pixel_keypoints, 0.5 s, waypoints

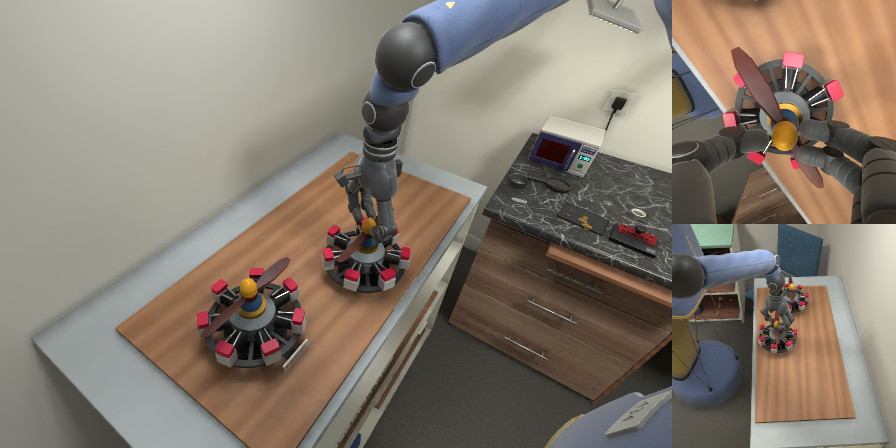R 71 5 791, -4 74 67, -36 -63 69, 31, tips 0 -28 158, 15 26 160, -15 26 160. Base. Camera 672, 4 -75 -66

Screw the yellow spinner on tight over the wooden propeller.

R538433500537511506529494495t500506501i500492500m500492500 B500500500
